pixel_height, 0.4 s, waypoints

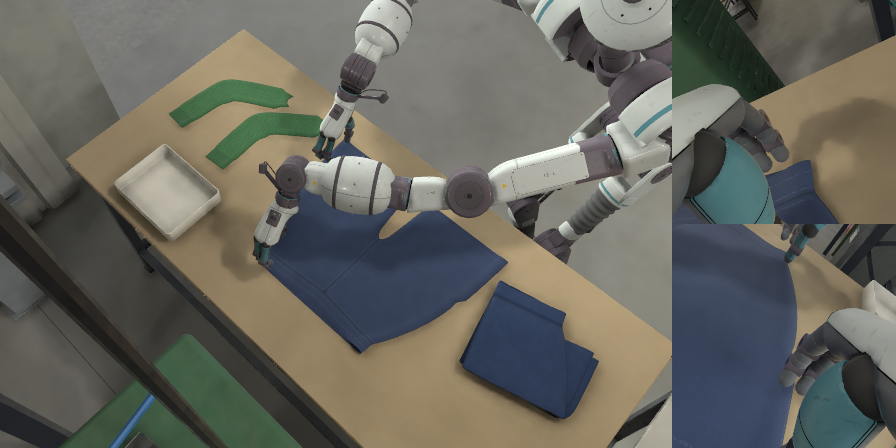R -32 1622 1164, 0 100 0, -68 0 -73, 69, tips 22 14 153, 30 103 155, 6 104 154. L -210 1623 828, 1 100 -1, 47 0 88, 70, tips 21 -13 153, 30 -103 155, 6 -104 155. Base. Camera 1677, -2 88 48, 100 2 0

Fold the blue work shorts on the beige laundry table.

R336146054500500500501t500499500i500500500m500500500 L272245053500499501501t500500500i500500500m500500500 B500500500
